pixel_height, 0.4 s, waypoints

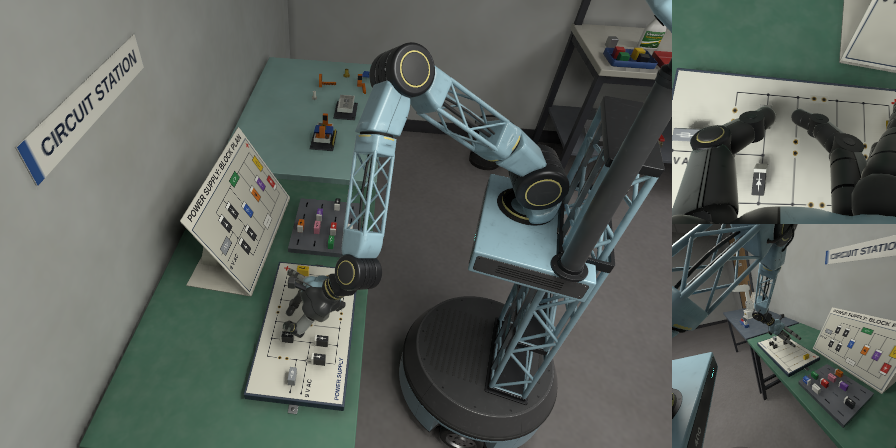R -97 1050 721, -60 79 9, 9 -5 99, 19, tips 0 -23 174, 30 125 156, 0 20 177, -30 125 156. Camera 1127, 2 70 72, 100 -2 0

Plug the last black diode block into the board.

R306270084500449498504t500499501i500499501m500503500r500499501
